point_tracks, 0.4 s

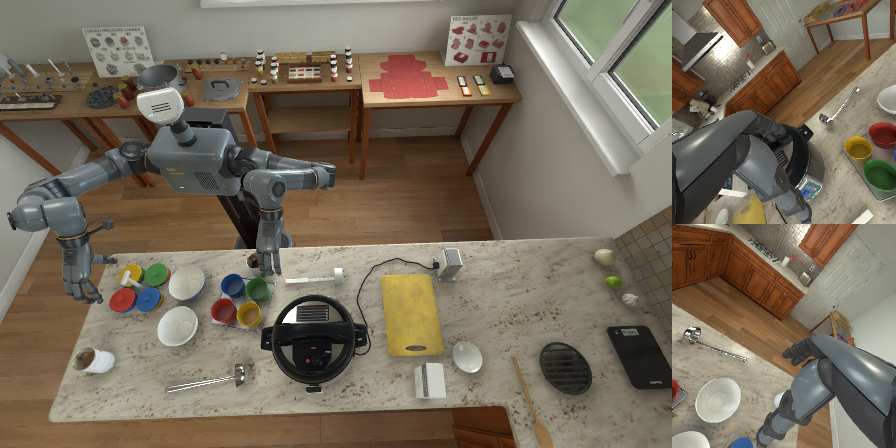R -670 161 875, 2 51 86, -7 86 -51, 96, tips 17 -13 122, 29 106 124, 6 107 125, -18 107 121. L -197 88 919, 1 51 86, 7 -86 51, 96, tips 17 13 122, 29 -106 123, 6 -107 125, -18 -107 121. Base. Camera 1272, -1 -51 -86
0: (71.5, 262.0, 0.772)
1: (112.1, 260.2, 0.905)
2: (93.6, 298.4, 0.846)
3: (0.017, -0.013, 0.122)
4: (0.029, 0.106, 0.124)
5: (0.006, 0.107, 0.125)
6: (-0.018, 0.107, 0.121)
10: (261.1, 233.1, 0.816)
11: (273.3, 235.4, 0.949)
12: (266.4, 270.1, 0.890)
13: (0.017, 0.013, 0.122)
14: (0.029, -0.106, 0.123)
15: (0.006, -0.107, 0.125)
16: (-0.018, -0.107, 0.121)
base: (0.000, 0.000, 0.000)

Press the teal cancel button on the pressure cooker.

0: (71.4, 261.8, 0.772)
1: (112.0, 260.0, 0.905)
2: (93.5, 298.2, 0.846)
10: (267.3, 235.4, 0.817)
11: (282.7, 234.8, 0.949)
12: (277.6, 270.3, 0.896)
